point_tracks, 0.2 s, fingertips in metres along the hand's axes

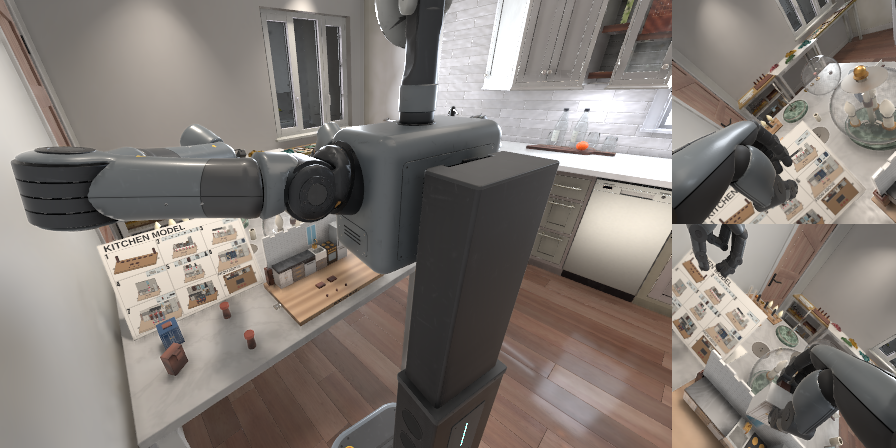R -99 -98 949, 3 89 46, -77 -28 58, 27, tips 17 23 124, 26 70 125, 6 63 123, -14 43 56. L -351 -66 842, 3 88 47, 50 40 -77, 18, tips 17 -30 123, 25 -64 125, 6 -64 124, -13 -40 67. Base. Camera 1524, -5 -89 -45
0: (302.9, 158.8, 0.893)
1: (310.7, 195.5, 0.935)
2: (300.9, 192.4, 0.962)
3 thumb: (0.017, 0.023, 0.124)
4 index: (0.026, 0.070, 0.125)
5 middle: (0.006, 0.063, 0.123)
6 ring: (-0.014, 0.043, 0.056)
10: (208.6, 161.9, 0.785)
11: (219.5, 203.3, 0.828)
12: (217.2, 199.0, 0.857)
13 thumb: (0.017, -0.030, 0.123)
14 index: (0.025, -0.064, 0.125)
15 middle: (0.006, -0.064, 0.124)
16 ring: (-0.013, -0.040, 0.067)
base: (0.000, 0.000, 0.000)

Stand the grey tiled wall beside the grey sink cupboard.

0: (297.5, 161.8, 0.887)
1: (303.8, 198.1, 0.933)
2: (297.6, 195.8, 0.953)
3 thumb: (0.019, 0.038, 0.121)
4 index: (0.025, 0.057, 0.122)
5 middle: (0.006, 0.060, 0.122)
6 ring: (-0.013, 0.043, 0.056)
10: (202.9, 163.8, 0.769)
11: (214.2, 206.1, 0.810)
12: (212.0, 201.7, 0.840)
14 index: (0.025, -0.065, 0.124)
16 ring: (-0.013, -0.040, 0.066)
base: (0.000, 0.000, -0.001)
